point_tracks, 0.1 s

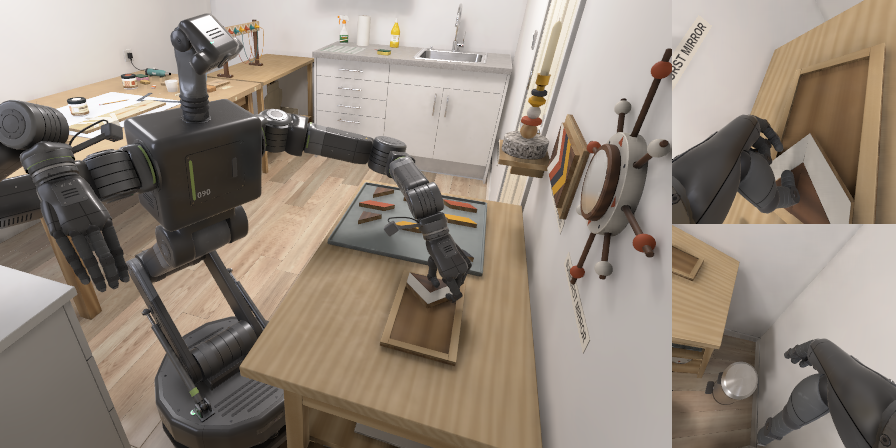R -368 57 662, -2 85 53, 71 39 -59, 96, tips 15 -12 123, 21 106 124, 4 106 125, -13 107 122, -28 104 102. L 249 161 965, 9 81 58, -43 -49 76, 17, tips 17 -24 107, 17 -69 108, 6 -45 64, -10 -42 56, -22 -41 51. Base. Camera 663, 2 -85 -53
0: (81.9, 192.0, 0.599)
1: (91.1, 243.8, 0.696)
2: (118.7, 275.7, 0.628)
3: (0.015, -0.012, 0.123)
4: (0.021, 0.106, 0.124)
5: (0.004, 0.106, 0.125)
6: (-0.013, 0.107, 0.122)
7: (-0.028, 0.104, 0.102)
10: (445.4, 252.6, 0.896)
11: (437.1, 287.4, 0.980)
12: (447.2, 297.3, 0.951)
13: (0.017, -0.024, 0.107)
14: (0.017, -0.069, 0.108)
15: (0.006, -0.045, 0.064)
16: (-0.010, -0.042, 0.056)
17: (-0.022, -0.041, 0.051)
base: (0.000, 0.000, 0.000)

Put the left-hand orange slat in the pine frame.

0: (81.8, 192.0, 0.599)
1: (91.1, 243.7, 0.696)
2: (118.7, 275.7, 0.628)
10: (446.4, 245.4, 0.890)
11: (437.2, 280.5, 0.975)
12: (448.6, 291.6, 0.943)
13: (0.016, -0.021, 0.107)
14: (0.016, -0.073, 0.108)
15: (0.006, -0.045, 0.070)
16: (-0.010, -0.041, 0.062)
17: (-0.021, -0.040, 0.056)
